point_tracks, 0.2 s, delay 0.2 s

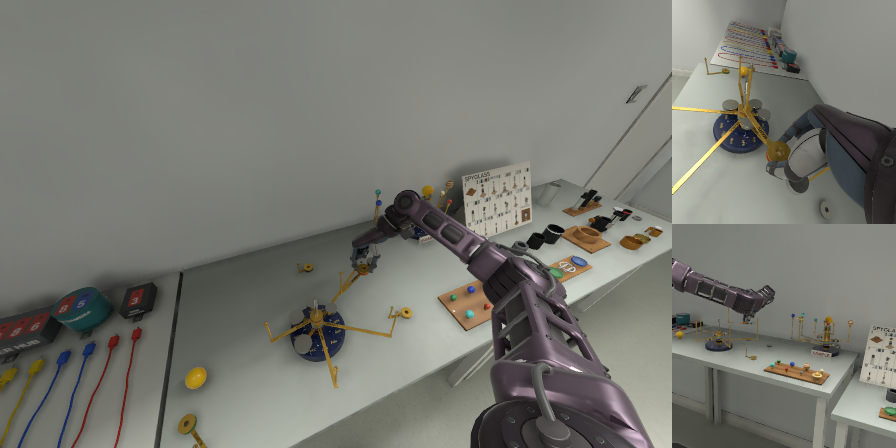R 70 115 606, -6 95 30, -98 -11 15, 17, tips 12 17 105, 13 55 106, 5 37 53, -8 35 48, -18 35 43. Base. Camera 636, 0 -78 -63
0: (366.0, 223.5, 0.570)
1: (368.3, 267.6, 0.603)
2: (354.4, 265.7, 0.609)
3: (0.012, 0.017, 0.105)
4: (0.013, 0.055, 0.106)
5: (0.005, 0.037, 0.053)
6: (-0.008, 0.035, 0.048)
7: (-0.018, 0.035, 0.043)
base: (0.000, 0.000, 0.000)

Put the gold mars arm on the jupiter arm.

0: (328.6, 230.6, 0.507)
1: (334.5, 278.3, 0.543)
2: (325.6, 278.7, 0.542)
3: (0.014, 0.035, 0.100)
4: (0.016, 0.038, 0.100)
5: (0.005, 0.038, 0.053)
6: (-0.008, 0.036, 0.047)
